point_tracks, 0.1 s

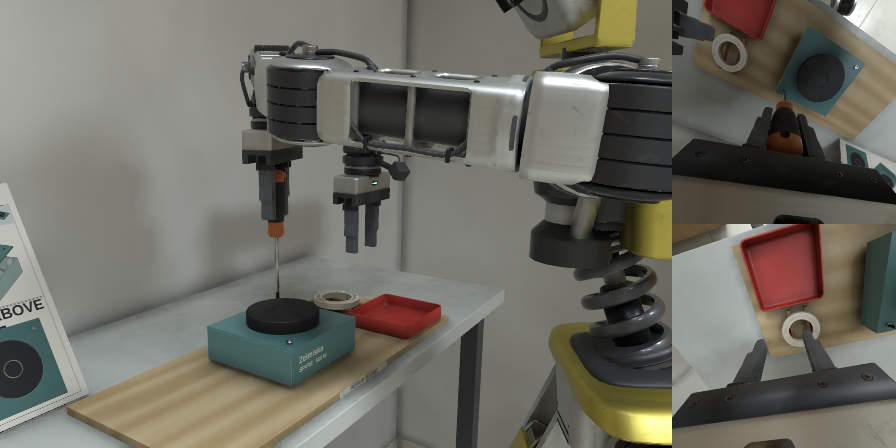R 45 33 1045, -1 98 19, -57 16 -81, 51. L -92 -22 905, 0 98 19, -35 18 -92, 33. Base. Camera 368, 0 -98 -19
0: (361.7, 173.1, 1.022)
1: (371.1, 238.2, 1.073)
2: (349.5, 245.5, 1.016)
10: (272.3, 128.2, 0.882)
11: (266.2, 211.4, 0.881)
12: (281.6, 205.7, 0.930)
base: (0.000, 0.000, 0.000)

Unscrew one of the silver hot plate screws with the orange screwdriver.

0: (361.6, 173.2, 1.022)
1: (371.0, 238.2, 1.074)
2: (349.4, 245.5, 1.017)
10: (271.9, 130.3, 0.882)
11: (274.4, 213.1, 0.885)
12: (272.7, 208.1, 0.926)
